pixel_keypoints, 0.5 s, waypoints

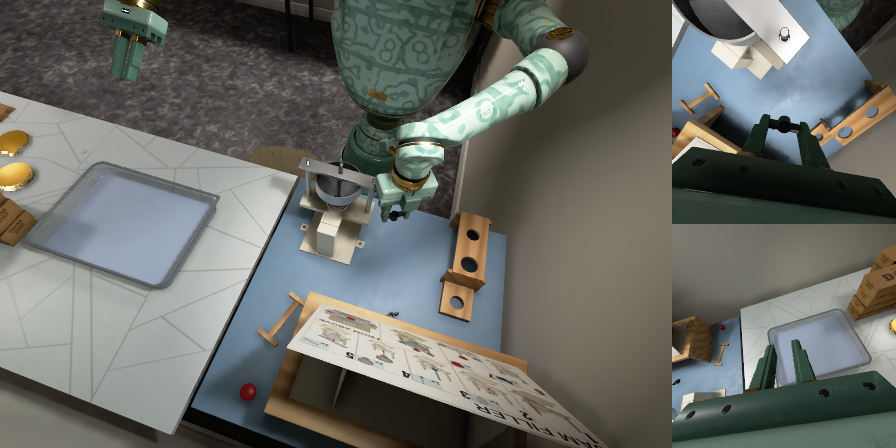R -424 -303 678, -32 93 17, -92 -35 17, 22. L 130 -21 742, -5 53 85, 98 -15 15, 39. Base. Camera 875, 5 -52 -85

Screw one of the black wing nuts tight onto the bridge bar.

R302181501297277501280269501 L554363496553418502535431493 B500500500
